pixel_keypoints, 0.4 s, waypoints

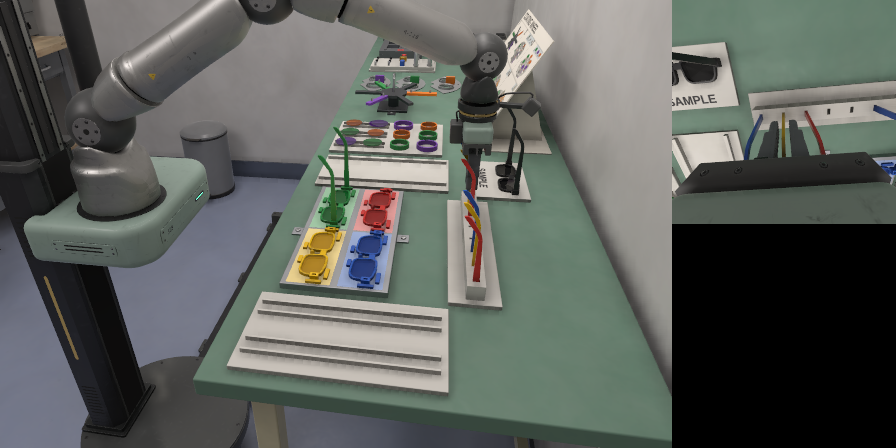R 251 -81 968, 5 86 51, -17 51 -84, 14. Camera 522, -3 -86 -51

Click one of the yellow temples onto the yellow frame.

R639341500633429494634438506
